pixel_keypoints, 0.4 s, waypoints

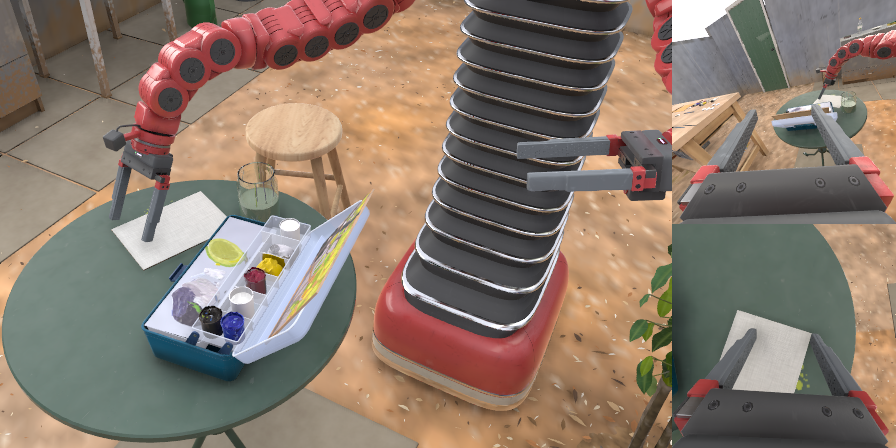R -354 -1 1086, -31 91 28, -78 -41 47, 80. L 214 -64 680, -99 3 17, 14 -46 88, 80. Camera 741, 0 -76 -65

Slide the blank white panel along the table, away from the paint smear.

R323419499328534503292498504 L812404501689388501702438501
